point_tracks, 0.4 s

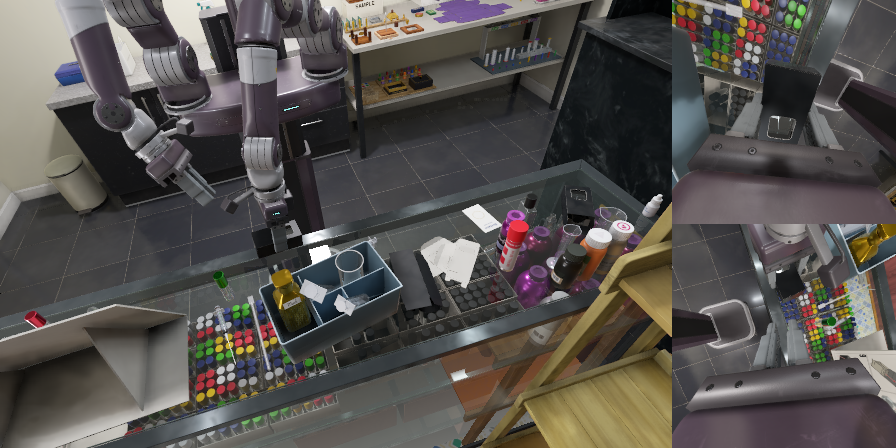R -279 -61 796, 57 66 49, 9 54 -84, 15. L -137 30 859, 2 75 66, -38 -61 70, 55. Base. Camera 682, -11 -70 -70
0: (160.2, 152.8, 0.737)
1: (206.7, 190.9, 0.811)
2: (203.5, 198.7, 0.782)
10: (268.8, 194.4, 0.779)
11: (271.8, 226.0, 0.885)
12: (280.4, 246.6, 0.832)
base: (0.000, 0.000, 0.000)

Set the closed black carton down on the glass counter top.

0: (142.8, 158.6, 0.754)
1: (188.1, 196.4, 0.830)
2: (185.9, 203.3, 0.801)
10: (270.7, 217.6, 0.800)
11: (279.7, 244.0, 0.908)
12: (284.4, 265.2, 0.857)
